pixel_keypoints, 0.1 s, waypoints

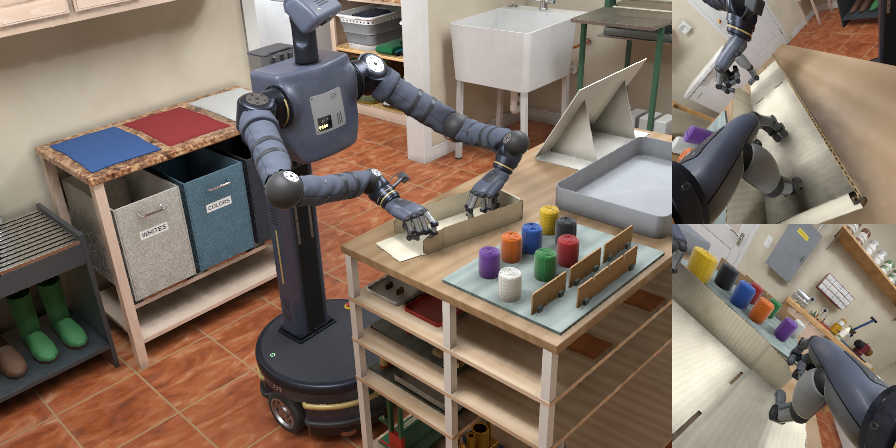R 239 45 1931, 37 92 12, 58 -13 -81, 26, tips 16 18 106, 16 75 108, 6 43 74, -10 40 66, -22 39 60. L 425 -28 2085, 9 89 44, 87 -29 41, 65, tips 15 -5 124, 24 -85 125, 7 -85 125, -10 -41 66, -21 -39 60. Base. Camera 973, -9 -89 -45

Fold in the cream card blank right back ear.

R569461511578523514591520511t500500500i500500500m500501500r500500500l501500500 L646438505656489505636500506t500496501i499497501m498496501r500500499l500500500 B500500500
